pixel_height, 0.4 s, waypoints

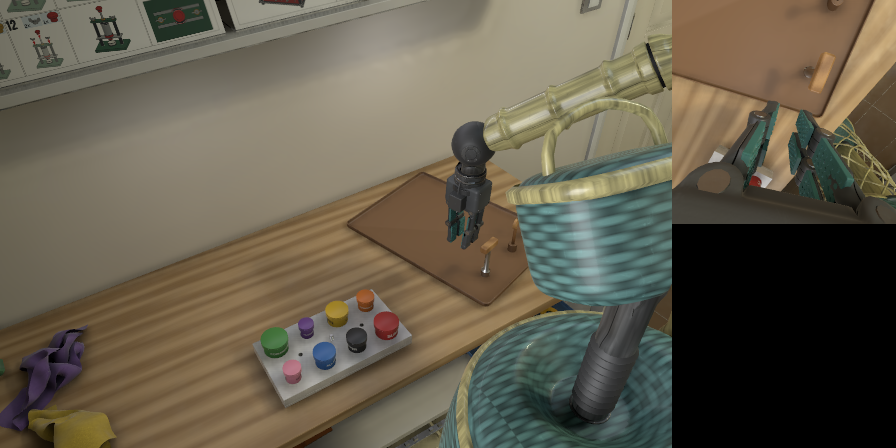R 231 789 921, -1 100 0, 71 1 -71, 24. Camera 949, -4 63 78, 100 7 0

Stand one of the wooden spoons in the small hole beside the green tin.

R506208153501500499500
